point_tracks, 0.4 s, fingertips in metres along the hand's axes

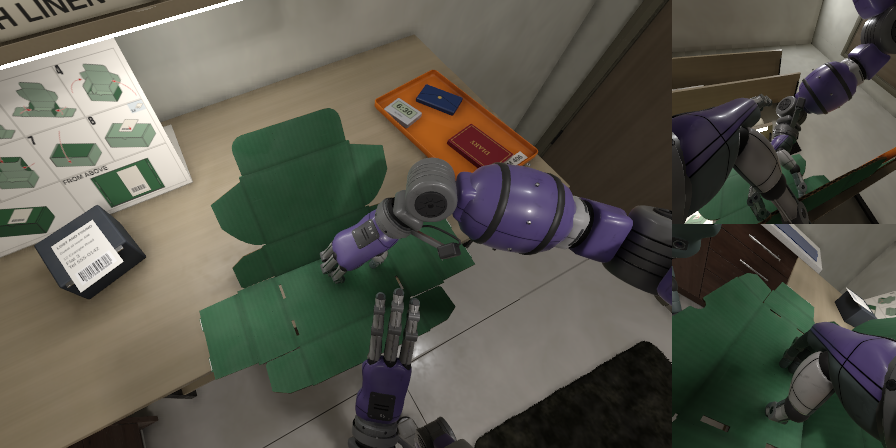R 37 84 616, 0 44 90, -94 31 -16, 51, tips 15 13 124, 21 78 125, 4 79 125, -13 80 121. L 92 152 525, 15 -72 68, -2 69 73, 96, tips 16 32 113, 27 -143 97, 4 -153 102, -18 -145 97. Base. Camera 1500, -1 -47 -88
0: (359.7, 243.2, 0.508)
1: (372.9, 262.3, 0.622)
2: (337.0, 275.1, 0.610)
3 thumb: (0.015, 0.013, 0.124)
4 index: (0.021, 0.078, 0.125)
5 middle: (0.004, 0.079, 0.125)
6 ring: (-0.013, 0.080, 0.121)
10: (391.5, 403.7, 0.443)
11: (389.1, 336.7, 0.567)
12: (400.2, 301.2, 0.482)
13 thumb: (0.016, 0.032, 0.113)
14 index: (0.027, -0.143, 0.097)
15 middle: (0.004, -0.153, 0.102)
16 ring: (-0.018, -0.145, 0.097)
base: (0.000, 0.000, 0.000)

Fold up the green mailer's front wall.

0: (360.6, 245.9, 0.518)
1: (373.3, 264.4, 0.631)
2: (338.6, 276.7, 0.620)
3 thumb: (0.014, 0.016, 0.125)
4 index: (0.021, 0.079, 0.125)
10: (402.7, 375.3, 0.409)
11: (385.9, 319.7, 0.539)
12: (391.5, 269.8, 0.466)
13 thumb: (0.004, 0.027, 0.115)
14 index: (0.026, -0.143, 0.097)
15 middle: (0.004, -0.154, 0.102)
